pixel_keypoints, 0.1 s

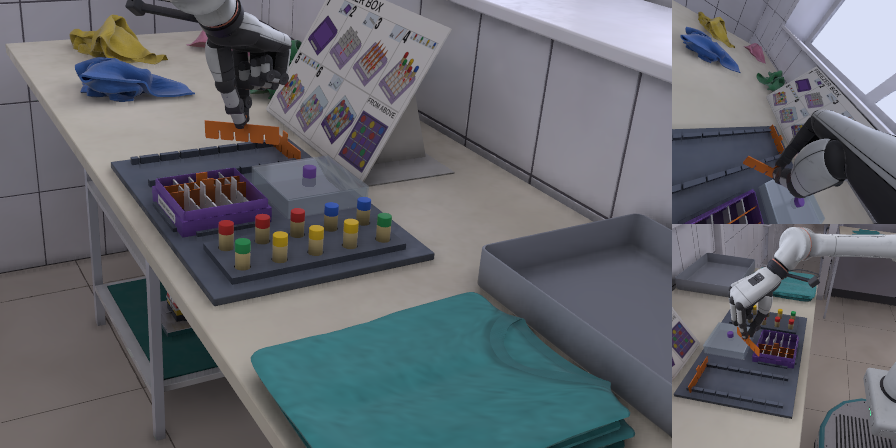R -149 -177 1414, 3 86 51, 34 -49 80, 0, tips 21 56 176, 24 73 178, 9 64 89, -14 60 80, -31 60 73. Base. Camera 1460, 5 -90 -43

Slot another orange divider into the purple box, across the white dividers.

R395233483399346483402338484t501512496i502488496m500500500r500500500l501500500 B500500500
